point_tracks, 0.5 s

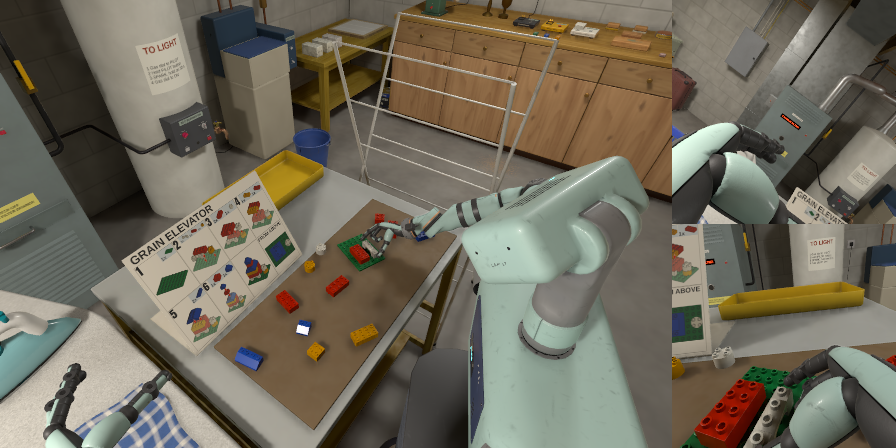R 109 67 1194, -65 75 13, -53 -57 63, 50, tips 13 -3 105, 13 82 106, 5 37 61. L -234 165 413, 7 -57 82, 100 1 -8, 81, tips 13 10 103, 18 -89 104, 3 -89 105. Base. Camera 893, -1 -74 -68
0: (396.1, 215.8, 1.178)
1: (376.7, 251.7, 1.172)
2: (363.6, 238.0, 1.216)
3: (0.013, -0.003, 0.105)
4: (0.013, 0.082, 0.106)
5: (0.005, 0.037, 0.061)
10: (38.1, 507.8, 0.315)
11: (161.7, 378.5, 0.409)
12: (72.4, 374.2, 0.417)
13: (0.013, 0.010, 0.103)
14: (0.018, -0.089, 0.104)
15: (0.003, -0.089, 0.105)
base: (0.000, 0.000, 0.000)

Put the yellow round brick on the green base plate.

0: (382.3, 210.7, 1.141)
1: (360.0, 245.8, 1.141)
2: (350.1, 234.4, 1.177)
3: (0.013, 0.008, 0.105)
4: (0.013, 0.070, 0.106)
5: (0.005, 0.037, 0.062)
10: (38.3, 508.5, 0.315)
11: (161.9, 378.9, 0.409)
12: (72.6, 374.6, 0.417)
